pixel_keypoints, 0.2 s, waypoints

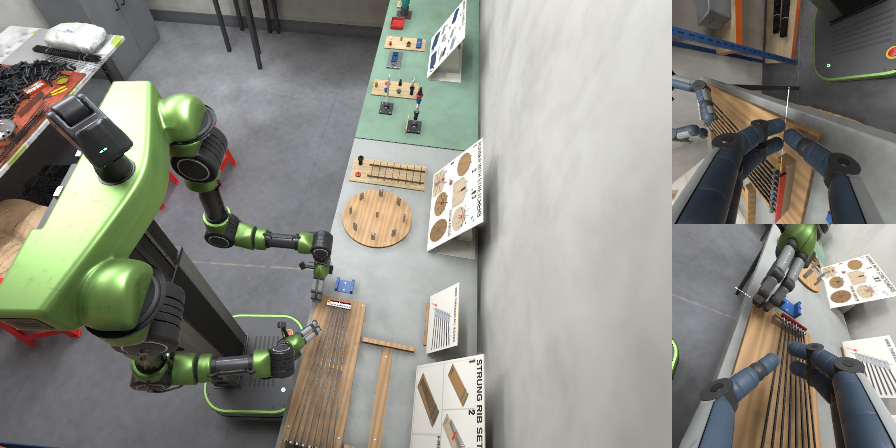R -82 356 1315, 55 -30 78, 68 -38 -63, 10, tips 0 -14 145, 12 13 146, -12 13 147. L -70 276 1429, -15 97 19, 16 -17 97, 0, tips 0 8 145, 12 -7 146, -12 -7 146. Base. Camera 2178, -3 -55 -83

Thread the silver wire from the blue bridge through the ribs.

R453680500472654502479650497t500500501i500500500m500500500 L487564499484606503482610495t500499500i500502500m500502500 B500500500
